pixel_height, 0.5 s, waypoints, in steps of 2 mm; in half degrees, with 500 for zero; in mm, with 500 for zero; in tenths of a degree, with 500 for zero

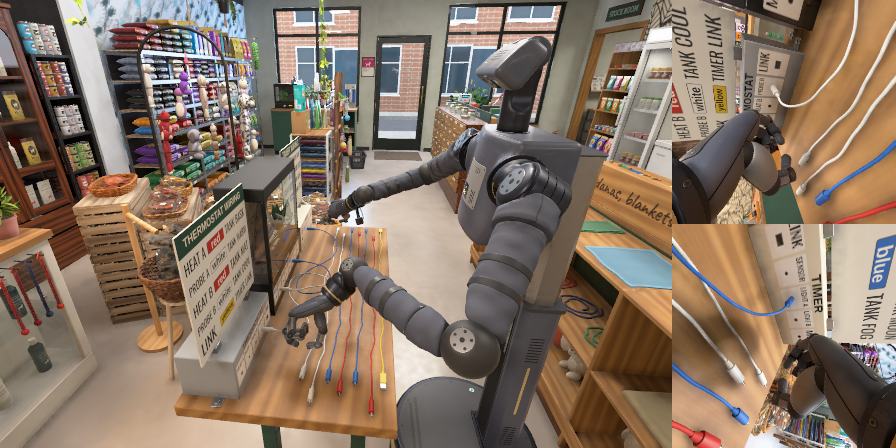R 3 597 1340, 0 79 62, -100 -1 1, 7, tips 18 31 106, 18 63 108, 7 44 74, -10 40 65, -22 39 59. L -82 597 600, -13 78 -61, 98 0 -20, 8, tips 18 -31 106, 18 -63 108, 6 -43 74, -10 -40 66, -22 -39 59. Base. Camera 1526, 0 41 91, 100 0 0

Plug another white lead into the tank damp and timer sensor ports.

R337225453501511499499t500500500i500500500m500500500r500500500l500500500 L300365453499490500501t501499500i500500500m500500500r500500500l500501499 B500500500
